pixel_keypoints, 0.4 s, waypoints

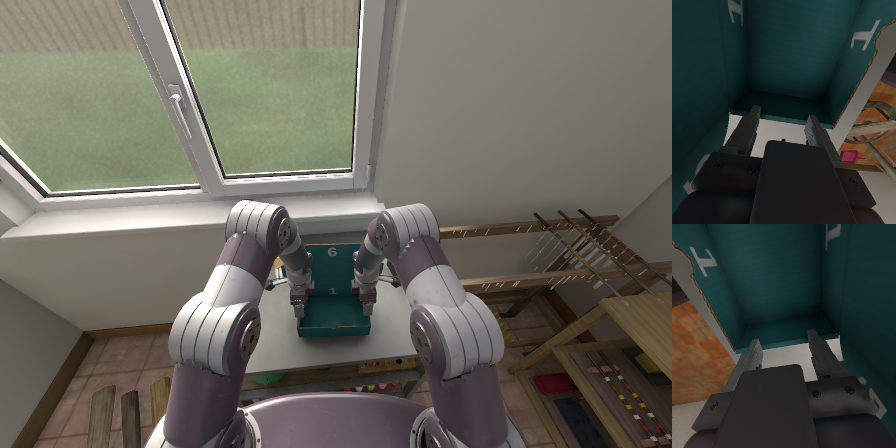R 101 259 839, 7 72 69, -4 -69 72, 66. L -118 264 835, -7 72 69, 2 69 -72, 65. Base. Camera 854, 0 -72 -69

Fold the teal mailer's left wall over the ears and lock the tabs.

R530584496532636490528596500 L462587497463637492465598501 B500500500
